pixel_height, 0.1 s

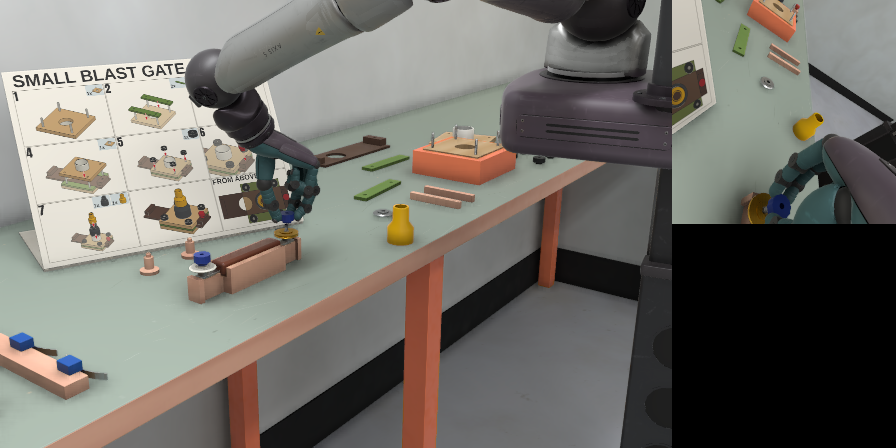R -75 370 1142, 0 100 0, 82 0 58, 13, tips 15 31 124, 23 59 125, 6 61 125, -10 43 56, -22 42 51. Base. Camera 448, 0 32 95, 100 0 0

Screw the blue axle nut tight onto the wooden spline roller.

R285212075500500500487t501512496i499495498m500494497r500500500l500500500 B500500500
